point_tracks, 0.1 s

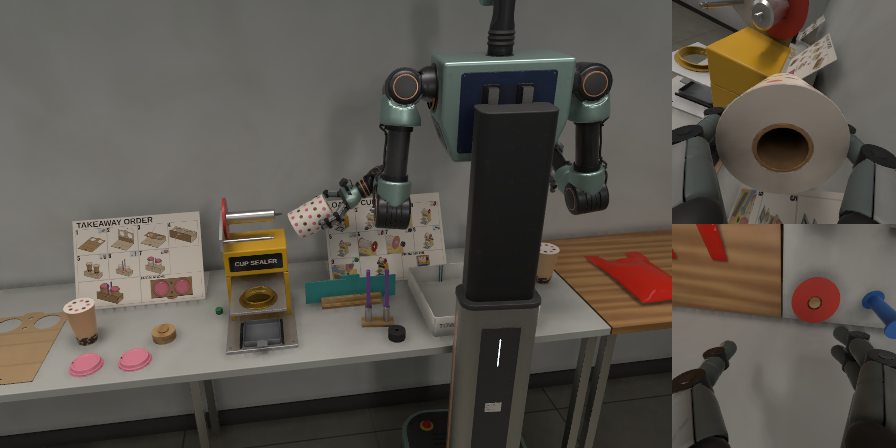R 714 -108 1957, 15 72 68, -96 28 -9, 107, tips 0 -63 145, 12 62 147, -12 62 147. L -55 -38 1797, -88 47 5, -31 -66 68, 91, tips 0 54 146, 12 -54 147, -12 -55 146. Base. Camera 1760, -3 -91 -42
0: (539.0, 165.9, 1.876)
1: (552.0, 187.8, 1.963)
2: (518.9, 197.5, 1.952)
3: (0.000, -0.063, 0.145)
4: (0.012, 0.062, 0.147)
5: (-0.012, 0.062, 0.147)
10: (350.7, 194.1, 1.791)
11: (313.4, 200.6, 1.835)
12: (323.3, 222.7, 1.759)
13: (0.000, 0.054, 0.146)
14: (0.012, -0.054, 0.147)
15: (-0.012, -0.055, 0.146)
base: (0.000, 0.000, 0.000)

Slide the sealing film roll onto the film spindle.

0: (539.1, 166.0, 1.876)
1: (552.1, 187.8, 1.963)
2: (518.9, 197.5, 1.951)
4: (0.012, 0.063, 0.147)
5: (-0.012, 0.063, 0.146)
10: (358.3, 199.9, 1.752)
11: (319.1, 201.0, 1.782)
12: (325.2, 219.6, 1.710)
13: (0.000, 0.022, 0.142)
14: (0.012, -0.025, 0.145)
15: (-0.012, -0.027, 0.145)
